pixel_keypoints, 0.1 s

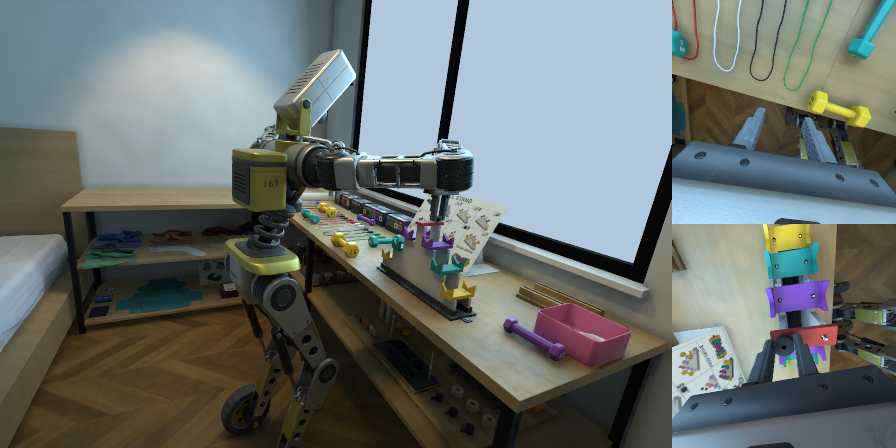R 323 -23 1062, -8 96 26, -86 7 -50, 26. L -9 -133 1523, -7 96 25, 47 26 -84, 52. Base. Camera 471, 8 -96 -25

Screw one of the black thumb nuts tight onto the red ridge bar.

R606432500602487493598487507 L499416500 B500500500
